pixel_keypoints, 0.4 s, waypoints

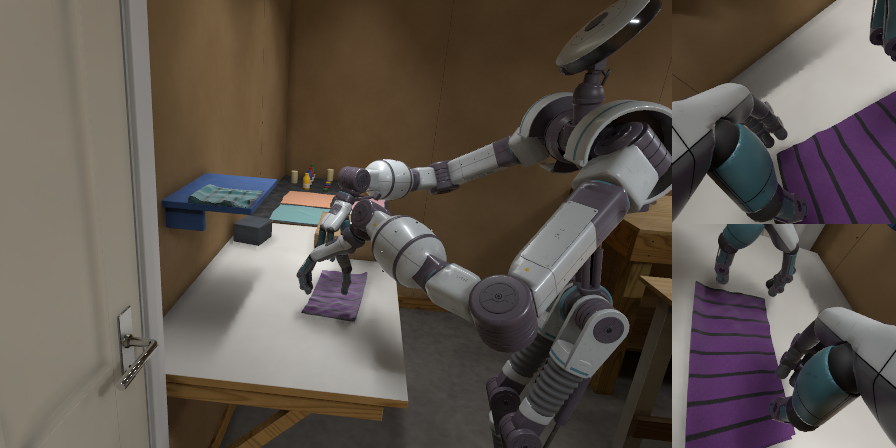R -2 96 1534, 1 94 33, -68 25 -69, 26, tips 21 35 153, 30 82 154, 6 81 155. L -26 179 1338, -3 95 32, 99 7 -12, 80, tips 21 -8 153, 30 -108 155, 6 -108 155. Base. Camera 1509, 7 -95 -32

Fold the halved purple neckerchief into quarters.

R506496497508544501501553491t500500500i500500500m500501500 L494542504512603504475598504t500500500i500501500m500500500 B500500500
